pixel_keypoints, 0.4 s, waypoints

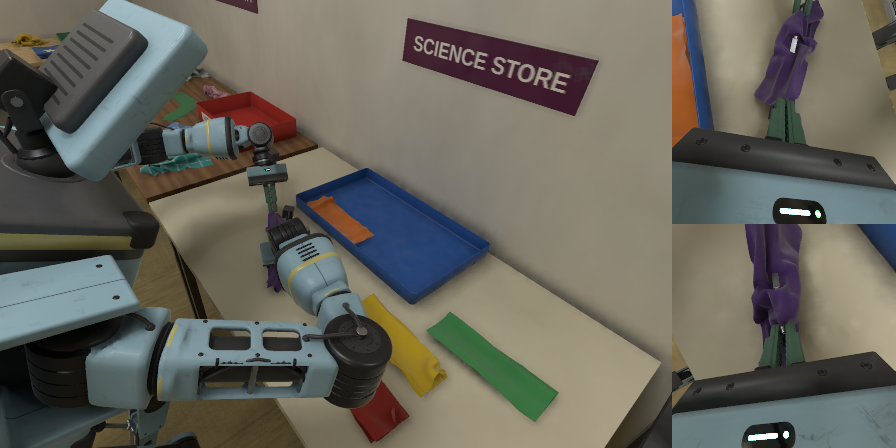R -133 91 958, -18 30 94, 96 -15 23, 7. L -182 -46 1084, 16 99 -1, -96 16 -22, 2. Base. Camera 714, 2 -79 -62

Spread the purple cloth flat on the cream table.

R450535500443553501450550499 L430411507434471508438471506 B500500500
